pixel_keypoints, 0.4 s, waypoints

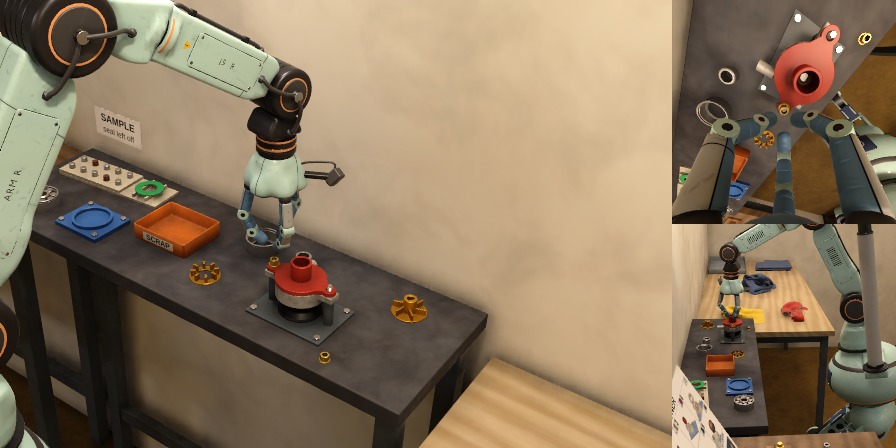R -96 20 1341, -5 85 52, -56 41 -72, 19, tips 0 -18 147, 15 9 146, -16 9 147. Base. Camera 855, 5 -85 -53

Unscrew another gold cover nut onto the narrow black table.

R434447518445539516429556513t500500500i499499500m500500500 B500500500
